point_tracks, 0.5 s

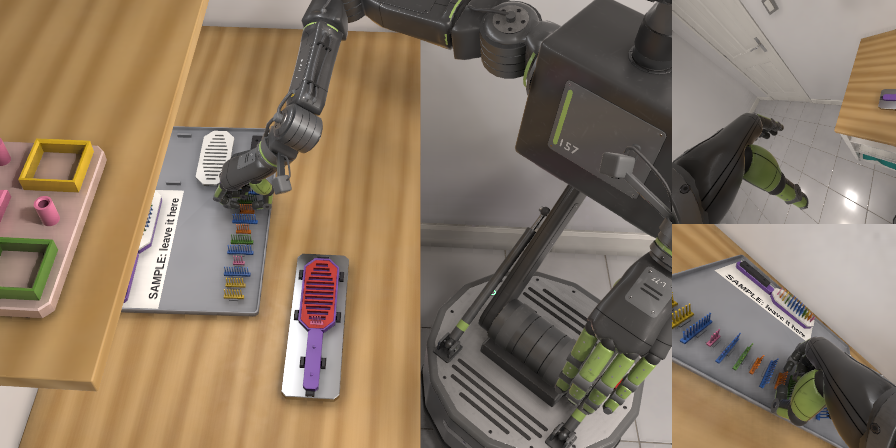R -165 -28 1384, 1 62 79, -100 -4 4, 10, tips 17 28 106, 18 63 108, 7 43 72, -10 41 64, -22 39 58. L 286 139 820, 1 61 79, 70 -57 43, 96, tips 15 12 123, 21 -106 124, 4 -106 125, -13 -107 122, -28 -104 102. Base. Camera 1087, -1 -61 -79
0: (237.8, 163.2, 1.290)
1: (253.3, 207.9, 1.384)
2: (237.0, 207.3, 1.385)
3: (0.017, 0.028, 0.106)
4: (0.018, 0.063, 0.108)
5: (0.007, 0.043, 0.072)
6: (-0.010, 0.041, 0.064)
7: (-0.022, 0.039, 0.058)
10: (630.8, 291.6, 0.725)
11: (626.7, 318.2, 0.844)
12: (567.6, 386.7, 0.795)
13: (0.015, 0.012, 0.123)
14: (0.021, -0.106, 0.124)
15: (0.004, -0.106, 0.125)
16: (-0.013, -0.107, 0.122)
17: (-0.028, -0.104, 0.102)
base: (0.000, 0.000, 0.000)

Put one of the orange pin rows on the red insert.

0: (237.2, 159.3, 1.283)
1: (251.9, 204.5, 1.377)
2: (237.2, 203.9, 1.378)
3: (0.017, 0.030, 0.106)
4: (0.018, 0.062, 0.107)
5: (0.007, 0.043, 0.070)
6: (-0.010, 0.041, 0.062)
7: (-0.021, 0.039, 0.056)
10: (631.2, 291.7, 0.725)
11: (626.8, 318.1, 0.844)
12: (567.8, 386.7, 0.795)
